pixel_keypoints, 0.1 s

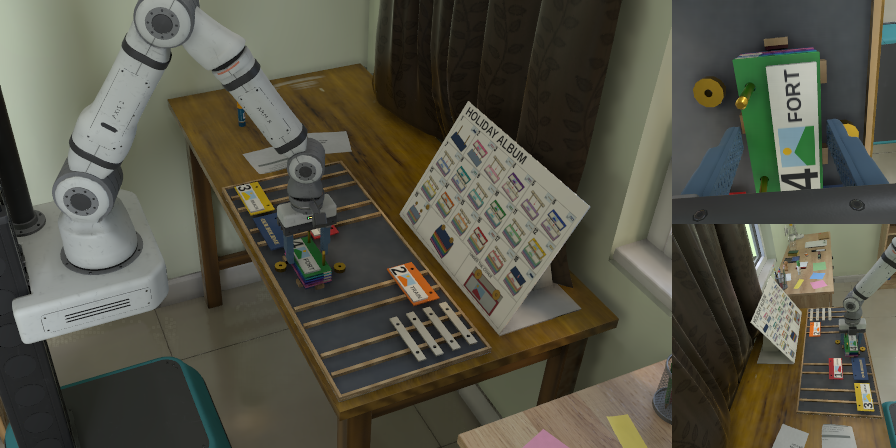R -59 58 1681, -1 80 60, -92 23 -32, 65. Camera 1112, 1 -80 -60

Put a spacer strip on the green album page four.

R470466497491529498449545497
